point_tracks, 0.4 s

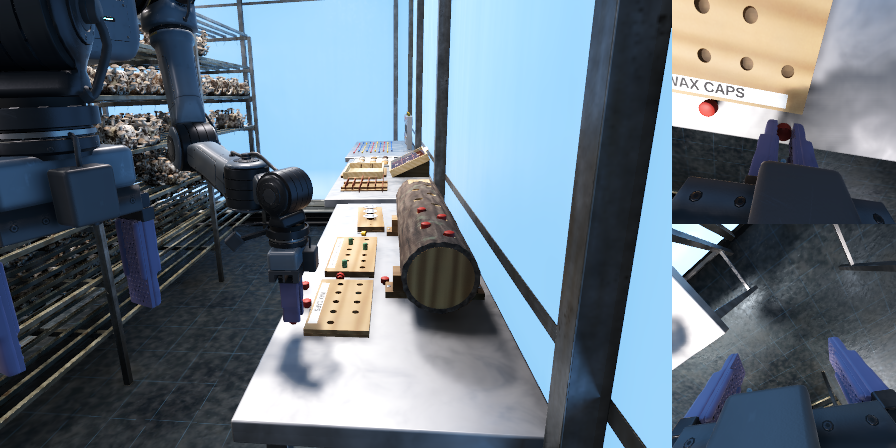R -188 69 324, 4 96 28, -50 26 -83, 94. L -73 148 741, 4 96 28, -12 28 -95, 16. Base. Camera 381, -4 -96 -28
0: (47.0, 154.2, 0.291)
1: (147.8, 287.2, 0.371)
2: (-5.8, 354.9, 0.277)
10: (287.6, 243.4, 0.707)
11: (290.1, 315.2, 0.724)
12: (294.5, 305.3, 0.758)
base: (0.000, 0.000, 0.000)

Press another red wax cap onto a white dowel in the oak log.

0: (47.6, 154.3, 0.291)
1: (148.2, 287.1, 0.371)
2: (-5.1, 354.8, 0.277)
10: (319.9, 207.6, 0.732)
11: (321.0, 275.6, 0.757)
12: (321.6, 271.0, 0.777)
